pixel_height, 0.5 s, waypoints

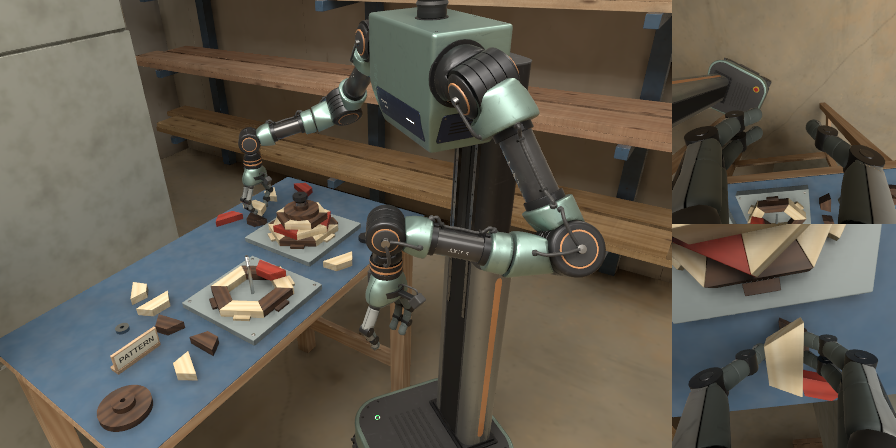R -305 817 1561, 0 100 1, -68 1 -73, 36, tips 0 -27 145, 12 26 147, -12 26 147. L 61 701 778, 0 100 0, -73 0 -68, 48, tips 0 33 146, 12 -32 147, -12 -32 147. Base. Camera 883, -3 50 87, 100 6 0

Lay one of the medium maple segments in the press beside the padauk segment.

R248222076500592500486t500508498i500493498m500494498 L386333181500499500501t500500500i500500500m500500500 B500501500
